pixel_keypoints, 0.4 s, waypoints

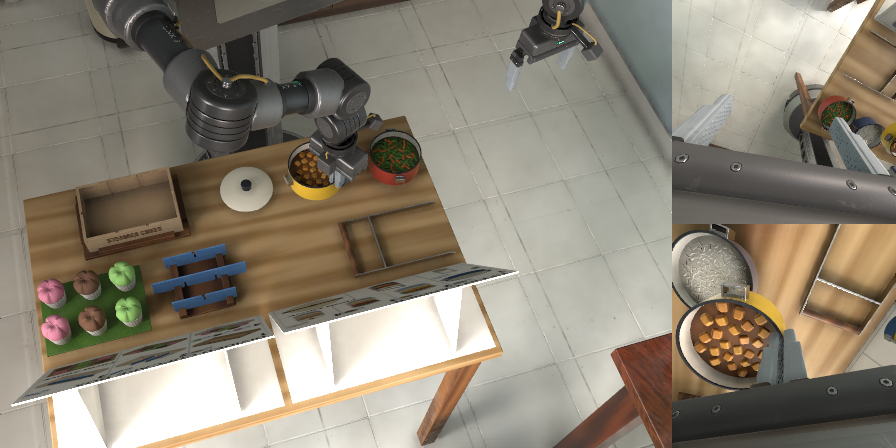R 2 -91 1582, -3 49 87, 75 59 -30, 4. L 383 -289 1487, -3 48 87, -89 39 -25, 110. Base. Camera 1475, 3 -49 -87

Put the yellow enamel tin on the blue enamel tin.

R513340522507388520512396521 L716206500670289500726255500 B500500500
